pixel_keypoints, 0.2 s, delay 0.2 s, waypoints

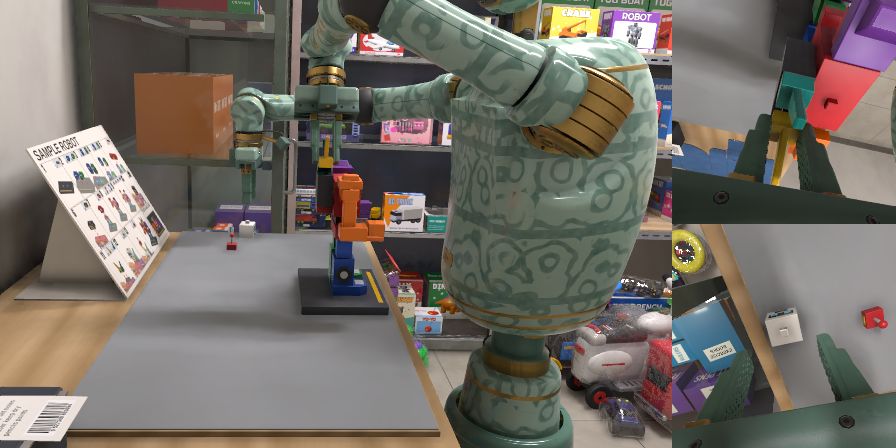R -209 -67 1436, -4 97 25, -1 25 -97, 58. L -18 -116 1034, 0 99 -17, 99 2 10, 24. Base. Camera 416, 5 -97 -25

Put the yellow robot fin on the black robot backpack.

R413383500 L489306501494403500483403503 B500500500
